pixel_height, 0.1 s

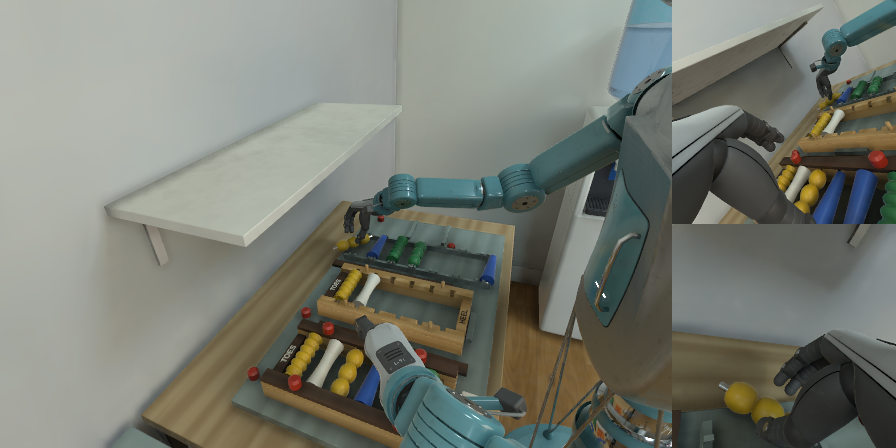R 15 555 895, -32 95 -1, -44 -14 89, 37, tips 15 21 124, 22 73 125, 4 73 125. L 47 448 353, -1 90 44, 39 41 -83, 96, tips 15 12 123, 21 -106 124, 4 -106 125. Base. Camera 618, -3 50 86, 100 6 0

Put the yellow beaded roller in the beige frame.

R352236051500500500501t500500500i500500500m500500500 B500500500
